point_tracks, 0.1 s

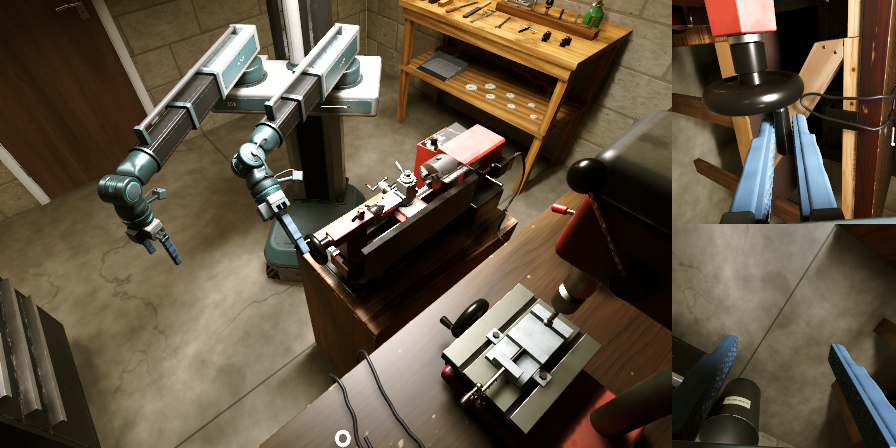R -458 82 1003, 5 65 76, 90 29 -31, 80. L -76 58 863, 53 85 -1, 30 -20 -93, 14. Camera 942, -5 -65 -76
0: (143.2, 224.4, 0.913)
1: (148.9, 247.8, 1.019)
2: (177.5, 259.7, 0.988)
10: (274.3, 203.8, 0.864)
11: (303.6, 247.2, 0.847)
12: (300.4, 249.2, 0.878)

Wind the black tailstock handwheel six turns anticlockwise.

0: (143.2, 223.5, 0.913)
1: (148.8, 247.1, 1.019)
2: (177.4, 258.9, 0.988)
10: (270.3, 200.3, 0.882)
11: (297.6, 244.2, 0.876)
12: (294.4, 245.1, 0.903)
